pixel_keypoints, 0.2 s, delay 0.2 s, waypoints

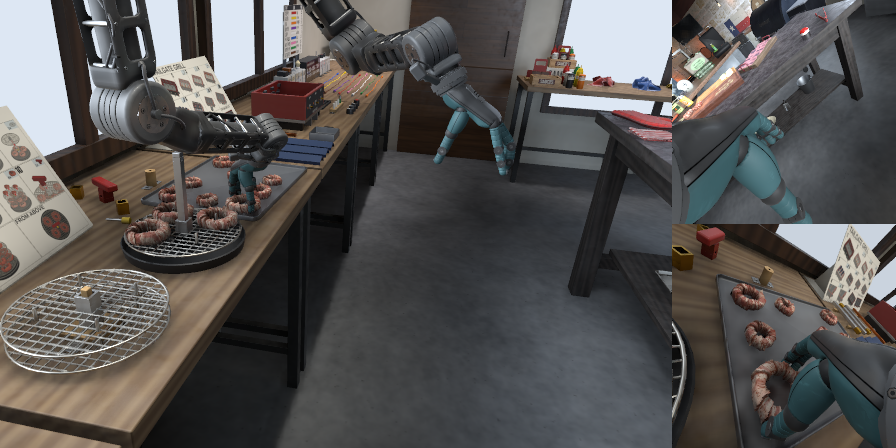R -233 -57 1261, -5 90 42, -55 -38 74, 77, tips 15 3 125, 23 95 126, 6 93 125, -10 40 62. L 246 -112 914, -5 91 42, -93 -19 31, 96, tips 15 12 123, 21 -106 124, 4 -106 125, -13 -107 122. Base. Camera 1368, 5 -91 -42

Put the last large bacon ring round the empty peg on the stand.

R407365460417446468400431456t500513500i500495501m500490500r500501496 L644308500 B500500500
